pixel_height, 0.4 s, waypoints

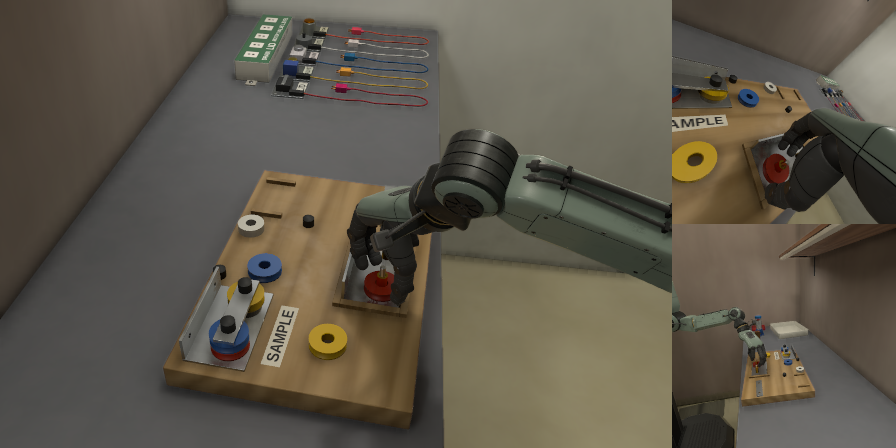R 82 564 605, 4 100 1, -45 1 89, 58, tips 20 18 149, 30 95 150, 9 95 150, -14 50 70. Base. Camera 633, 2 62 78, 100 -3 0

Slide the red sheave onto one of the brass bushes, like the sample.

R352245109499500501514t499493500i500507500m500507500r500499508 B500500500
